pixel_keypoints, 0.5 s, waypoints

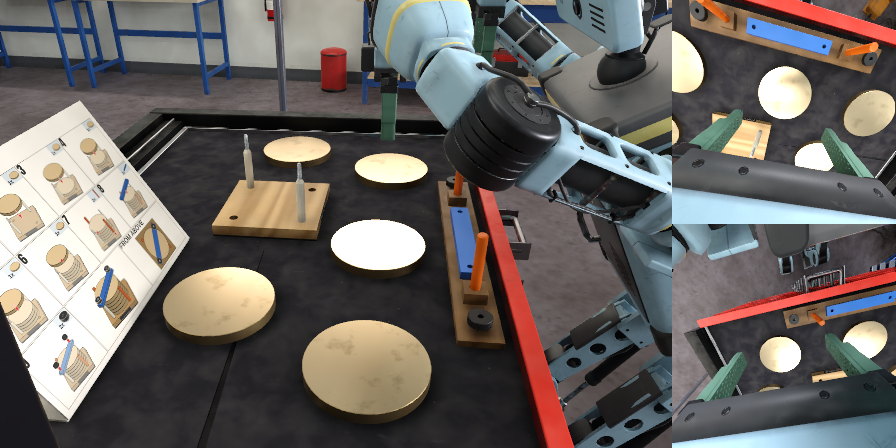R 286 -335 1044, 1 87 50, -11 50 -86, 110. L 84 -167 847, 1 87 50, -11 50 -86, 110. Base. Camera 528, -1 -87 -50

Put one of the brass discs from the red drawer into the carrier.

B501515528
